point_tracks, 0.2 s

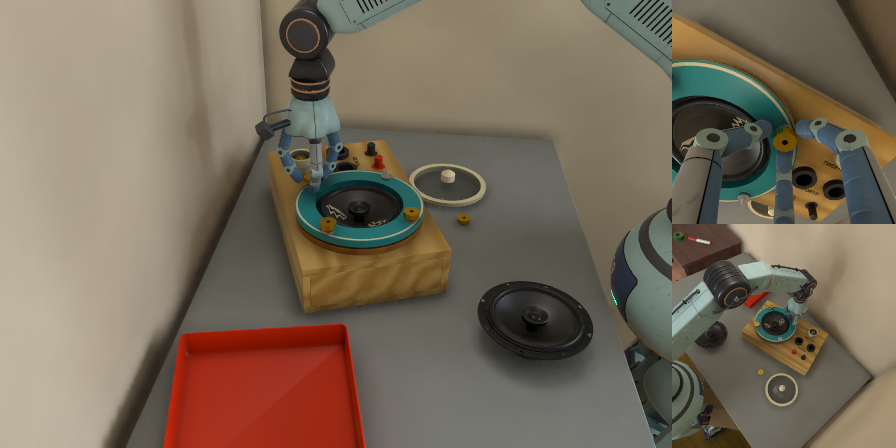R -40 -79 1071, -1 82 58, -19 -57 80, 30, tips 0 -24 146, 20 11 147, -20 12 146. Base. Camera 688, 1 -82 -58
0: (309.7, 109.9, 1.002)
1: (313.2, 183.6, 1.051)
2: (308.5, 168.3, 1.092)
3: (0.000, -0.024, 0.146)
4: (0.020, 0.011, 0.147)
5: (-0.020, 0.012, 0.146)
base: (0.000, 0.000, 0.000)

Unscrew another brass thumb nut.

0: (309.6, 109.7, 1.002)
1: (305.6, 183.2, 1.052)
2: (316.0, 168.5, 1.091)
5: (-0.019, 0.011, 0.146)
